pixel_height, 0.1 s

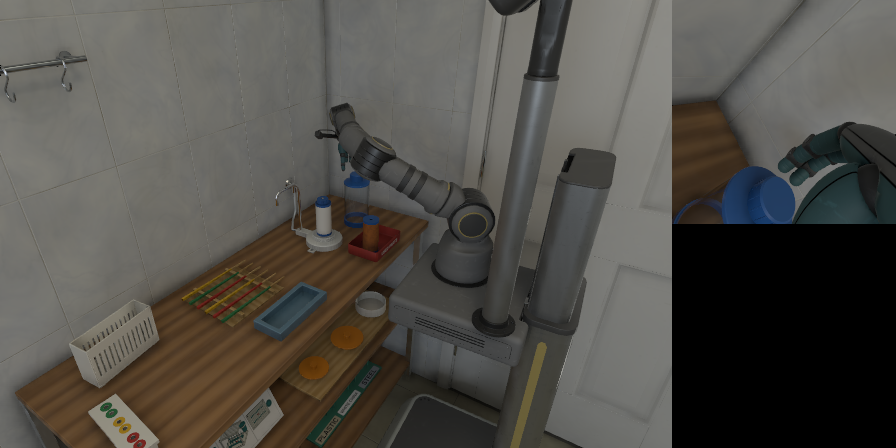R 22 536 1397, 0 100 -1, 21 1 98, 66, tips 12 0 105, 18 79 105, 3 78 106. Base. Camera 783, -1 48 88, 100 2 0

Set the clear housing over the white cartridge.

R353158250500479500499t500501500i500500500m500500500 B500500500
